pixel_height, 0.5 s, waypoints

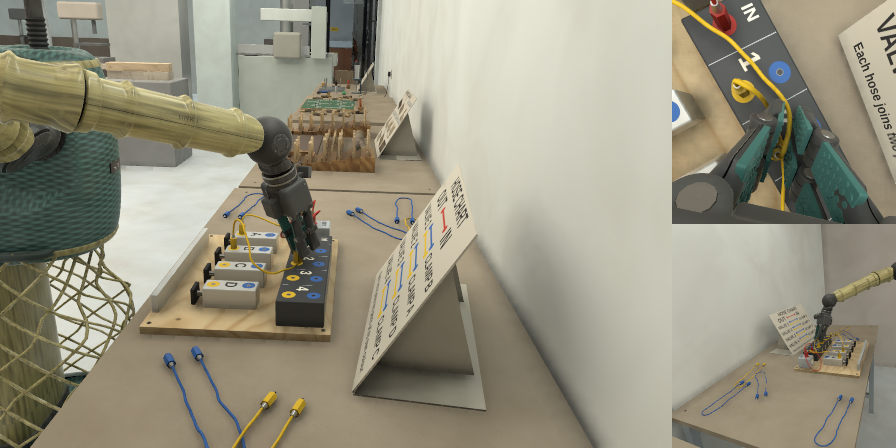R -52 398 1019, 27 93 24, 68 -1 -73, 12. Base. Camera 501, 1 33 94, 100 -3 0

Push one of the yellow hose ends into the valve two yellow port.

R300247094512501489495 B500500500
